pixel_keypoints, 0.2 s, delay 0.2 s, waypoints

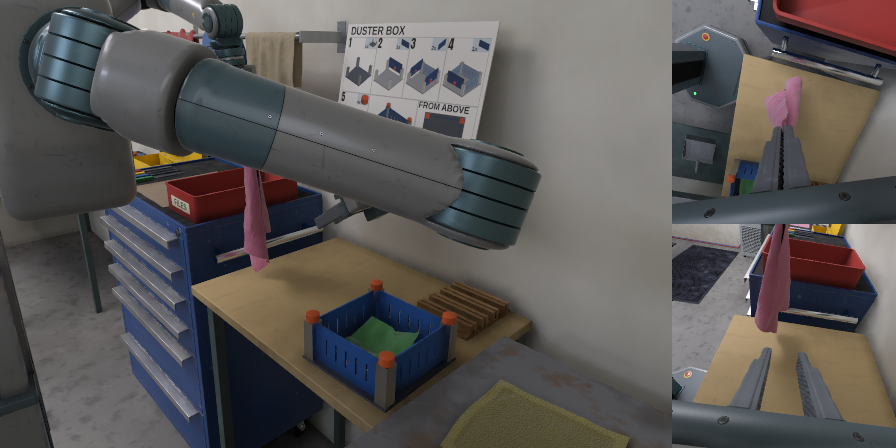R -14 -10 1040, -56 32 77, 74 -23 63, 35. L -212 -191 1133, 13 95 30, 43 -32 85, 2. Base. Camera 1428, 1 -93 -36

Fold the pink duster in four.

R525478512 L392312510404388516399392510 B501499500
